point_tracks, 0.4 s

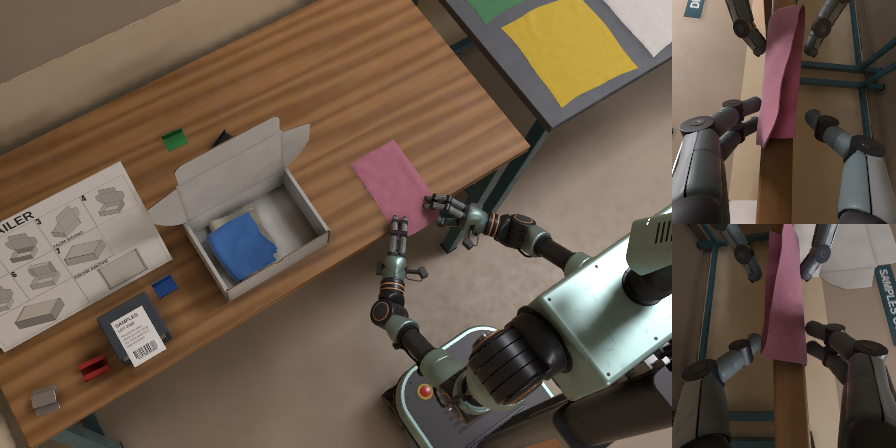R 234 -38 1860, -96 -25 9, 2 -43 -90, 44, tips 0 -31 146, 12 30 146, -12 30 146. L 156 8 1838, 12 -90 42, -3 42 91, 44, tips 0 31 146, 12 -30 146, -12 -31 146. Base. Camera 2476, 6 -37 -93
0: (473.6, 219.5, 1.849)
1: (425.4, 213.4, 1.889)
2: (428.9, 202.1, 1.831)
3: (0.000, -0.031, 0.146)
4: (0.012, 0.030, 0.146)
5: (-0.012, 0.030, 0.146)
10: (392.8, 270.5, 1.787)
11: (395.8, 231.5, 1.867)
12: (398.4, 220.7, 1.809)
13: (0.000, 0.031, 0.146)
14: (0.012, -0.030, 0.146)
15: (-0.012, -0.031, 0.146)
base: (0.000, 0.000, 0.000)

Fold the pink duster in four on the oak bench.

0: (472.6, 218.7, 1.852)
1: (424.5, 212.6, 1.892)
2: (427.9, 201.3, 1.834)
10: (392.0, 269.8, 1.790)
11: (395.0, 230.8, 1.870)
12: (397.5, 220.1, 1.812)
15: (-0.012, -0.029, 0.147)
